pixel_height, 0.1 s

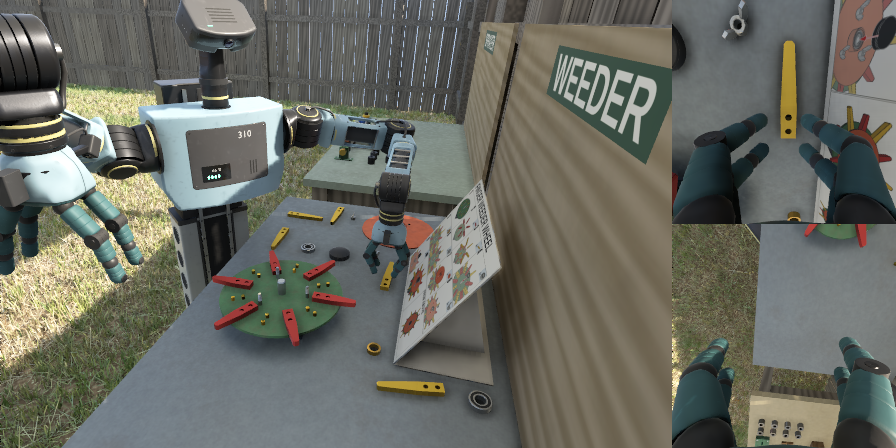R -300 260 393, 0 100 0, 100 0 -8, 112, tips 19 -66 131, 19 66 131, -19 66 131, -19 -66 131. L 145 566 857, -1 100 0, 96 1 -29, 33, tips 19 25 131, 19 -25 131, -19 -25 131, -19 25 131. Base. Camera 619, 1 46 89, 100 -3 0

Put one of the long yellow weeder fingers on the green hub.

R070258359r500500500 L388266050501498499499t500500500i500500499m500500500r500500500 B500500500
